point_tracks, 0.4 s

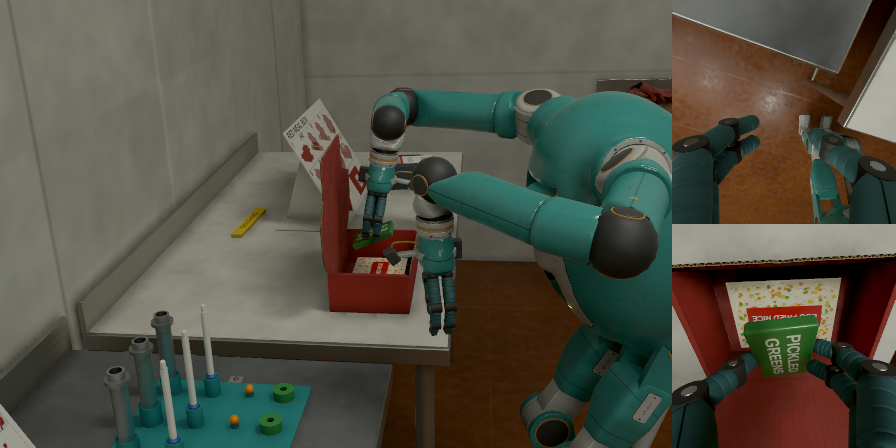R 80 9 1704, -12 92 37, -15 35 -92, 53, tips 0 -36 146, 12 36 147, -12 31 146. L 165 151 1302, 6 93 35, -10 -34 93, 49, tips 0 34 145, 12 -33 146, -12 -32 147. Base. Camera 1548, -5 -93 -35
0: (379.9, 174.6, 1.659)
1: (374.0, 221.4, 1.737)
2: (370.3, 233.5, 1.670)
3: (0.000, -0.036, 0.146)
4: (0.012, 0.036, 0.147)
5: (-0.012, 0.031, 0.146)
10: (434.3, 247.6, 1.260)
11: (431.0, 305.8, 1.335)
12: (440.1, 324.9, 1.270)
13: (0.000, 0.034, 0.145)
14: (0.012, -0.033, 0.146)
15: (-0.012, -0.032, 0.147)
base: (0.000, 0.000, 0.000)

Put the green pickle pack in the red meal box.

0: (384.5, 201.1, 1.676)
1: (378.4, 247.5, 1.747)
2: (375.2, 257.8, 1.694)
3: (0.000, -0.029, 0.145)
4: (0.012, 0.027, 0.145)
5: (-0.012, 0.028, 0.146)
10: (434.1, 247.5, 1.261)
11: (430.8, 305.7, 1.335)
12: (439.9, 324.9, 1.270)
15: (-0.012, -0.032, 0.146)
